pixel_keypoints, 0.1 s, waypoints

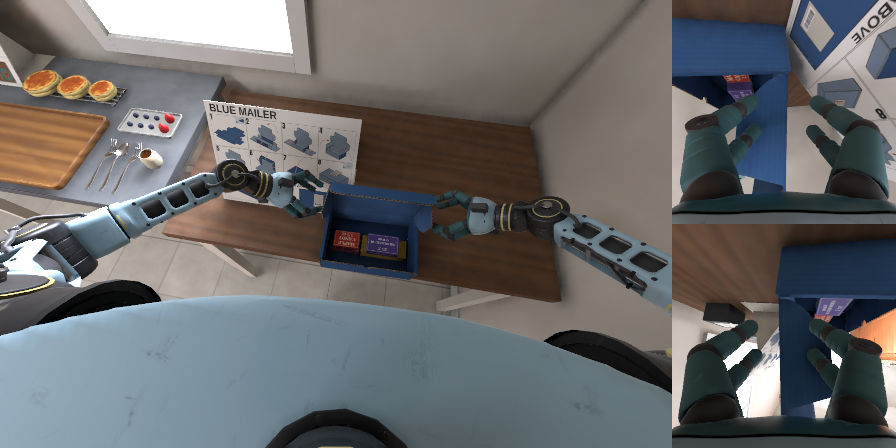R 263 -23 656, -72 -6 69, -33 91 -27, 51, tips 18 -34 131, 19 33 131, -19 35 131, -19 -33 131. L -56 -68 675, 78 15 61, -4 -96 28, 51, tips 19 34 131, 19 -34 131, -19 -34 131, -19 34 131. Base. Head 6 66. Camera 1519, 0 -41 -91

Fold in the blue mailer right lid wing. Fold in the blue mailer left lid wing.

R642478544590460511588502506t500500500i500500500m500502500r500500500 L445440535489439506486480503t500500500i500500500m500498500r500500500 B500500500 E500497
